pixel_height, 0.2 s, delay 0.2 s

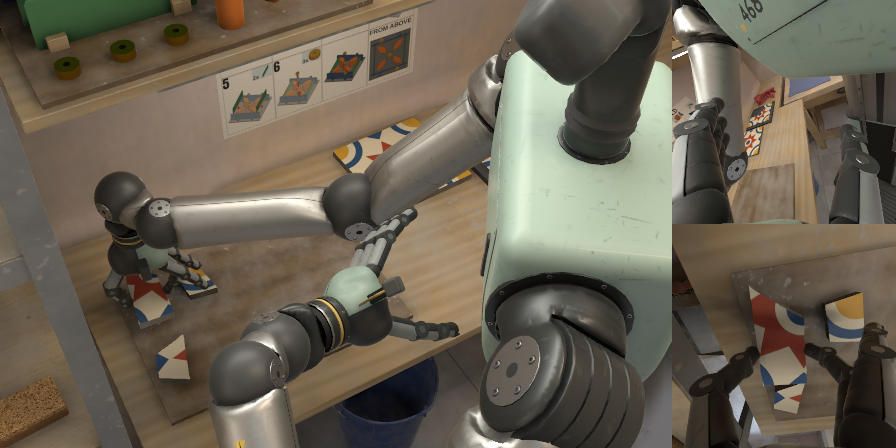R -310 1131 870, 1 100 1, 91 -2 41, 50, tips 0 -37 145, 23 91 139, 0 30 146, -23 90 139. L 108 819 657, 73 25 63, 42 56 -71, 126, tips 0 76 145, 23 -74 147, 0 -74 147, -23 -74 147. Camera 1190, 0 74 67, 100 0 0

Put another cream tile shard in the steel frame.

R187266076499460500485t500509499i500491505m500487497r500491505 L420275371
